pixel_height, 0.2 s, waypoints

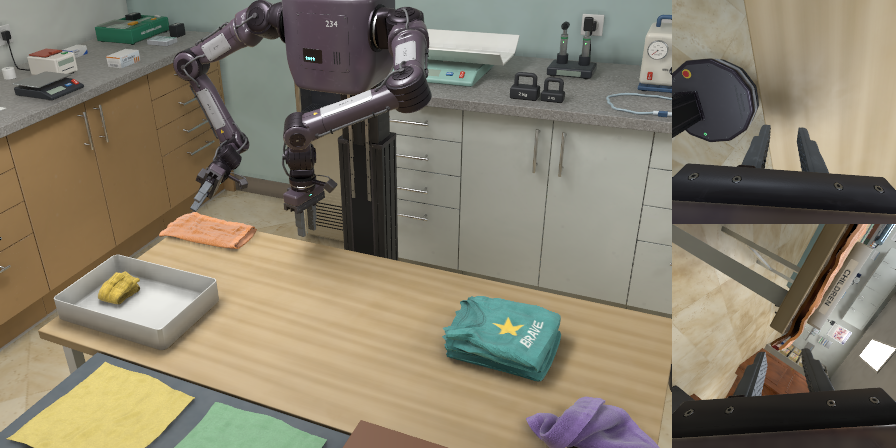R -468 960 1956, -38 31 -87, 40 -79 -46, 42. L -126 924 1697, 0 100 0, -62 0 -78, 32. Base. Camera 985, -2 47 88, 100 5 0

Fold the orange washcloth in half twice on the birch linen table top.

R196203021490503491500 L306228060500500500500 B500500500
